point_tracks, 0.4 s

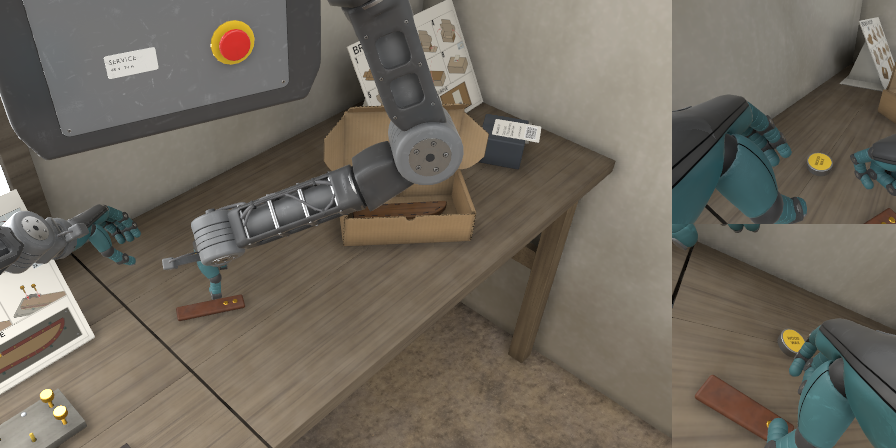R -233 108 1250, -1 76 65, -30 -62 72, 31, tips 16 15 107, 16 78 108, 6 44 74, -10 41 66. L -366 39 1191, 52 50 69, 12 76 -64, 44, tips 15 -17 124, 21 -77 126, 4 -76 126, -12 -76 121. Base. Camera 966, 1 -76 -65
0: (202.8, 232.7, 1.172)
1: (212.7, 290.3, 1.232)
2: (208.2, 271.9, 1.268)
3: (0.016, 0.015, 0.107)
4: (0.016, 0.078, 0.108)
5: (0.006, 0.044, 0.074)
6: (-0.010, 0.041, 0.066)
10: (76.0, 210.5, 1.108)
11: (127.8, 259.3, 1.171)
12: (130.7, 231.4, 1.211)
13: (0.015, -0.017, 0.124)
14: (0.021, -0.077, 0.126)
15: (0.004, -0.076, 0.126)
16: (-0.012, -0.076, 0.121)
base: (0.000, 0.000, 0.000)

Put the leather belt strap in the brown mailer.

0: (201.7, 248.4, 1.198)
1: (211.1, 304.6, 1.256)
2: (207.0, 286.2, 1.293)
5: (0.006, 0.043, 0.075)
6: (-0.010, 0.041, 0.067)
10: (75.7, 210.6, 1.108)
11: (127.5, 259.4, 1.171)
12: (130.4, 231.4, 1.211)
14: (0.021, -0.076, 0.126)
16: (-0.013, -0.076, 0.121)
